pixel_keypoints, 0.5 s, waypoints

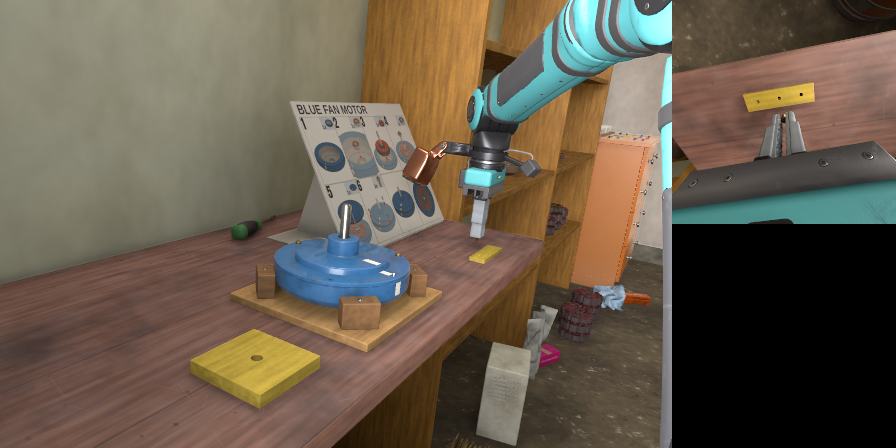R 270 12 1000, -7 96 26, -51 19 -84, 7. Camera 297, 7 -96 -26

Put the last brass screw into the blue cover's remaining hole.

R606384322595493328598497328
